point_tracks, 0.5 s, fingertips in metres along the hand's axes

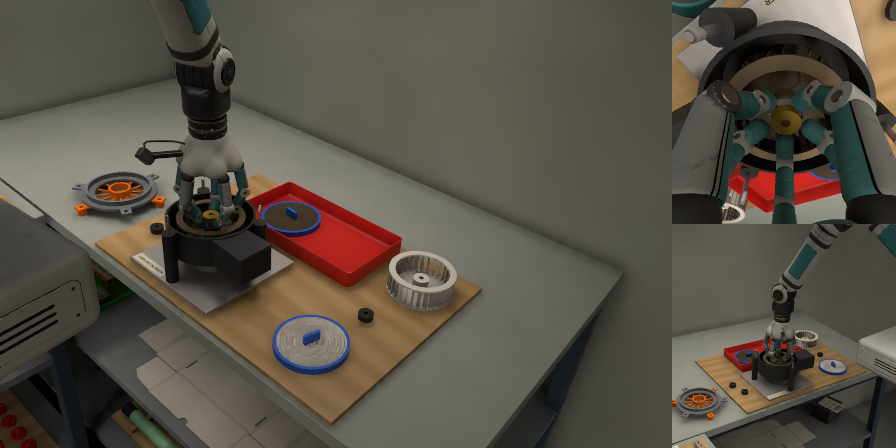R -209 -16 1004, -7 85 53, 57 -40 72, 33, tips 0 -25 146, 24 -8 146, 15 20 146, -13 19 145, -21 -7 145. Base. Camera 652, 7 -84 -53
0: (208.0, 148.6, 0.941)
1: (199.7, 219.5, 0.986)
2: (222.1, 207.4, 1.023)
3 thumb: (0.000, -0.025, 0.146)
4 index: (0.024, -0.008, 0.146)
5 middle: (0.015, 0.020, 0.146)
6 ring: (-0.013, 0.019, 0.145)
7 little: (-0.021, -0.007, 0.145)
base: (0.000, 0.000, 0.000)

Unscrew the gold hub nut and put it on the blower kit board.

0: (207.4, 147.9, 0.941)
1: (193.7, 213.1, 0.999)
2: (227.0, 211.8, 1.010)
4 index: (0.025, -0.009, 0.146)
6 ring: (-0.015, 0.021, 0.146)
7 little: (-0.024, -0.007, 0.146)
